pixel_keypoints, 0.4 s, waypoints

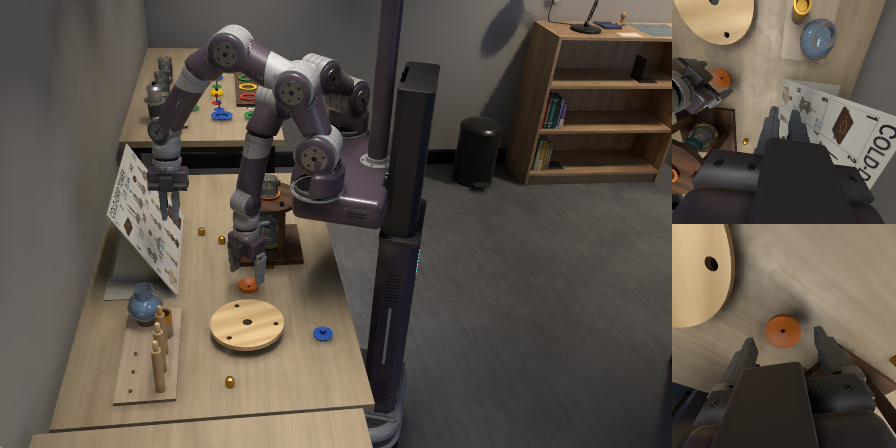R -244 134 1765, -6 85 53, -81 -35 48, 82. L -421 -24 1637, -4 91 40, -99 0 -11, 17. Base. Camera 1103, 6 -85 -52

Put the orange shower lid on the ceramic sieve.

R412531511427595510399574510 L332418500 B500500500
